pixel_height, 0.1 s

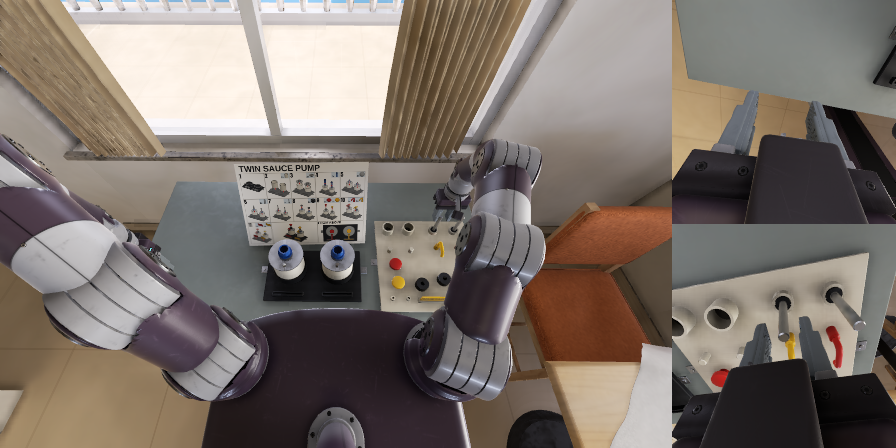R 362 763 504, 1 100 -1, 100 -1 0, 33. L -465 649 263, 1 100 -1, 100 -1 2, 54. Base. Head 0 58. Camera 864, 0 85 53, 100 0 0

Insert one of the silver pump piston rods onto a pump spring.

R439218084500500500500 L155269214 B500500500
